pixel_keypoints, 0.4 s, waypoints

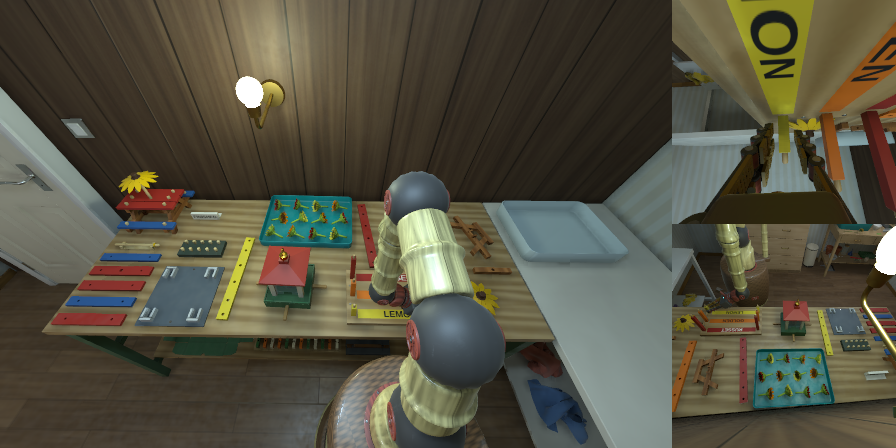R 384 302 889, 87 34 36, 2 -75 66, 32. Base. Camera 927, 0 -67 -74

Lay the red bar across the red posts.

R569592494595626482592594504 B500500500
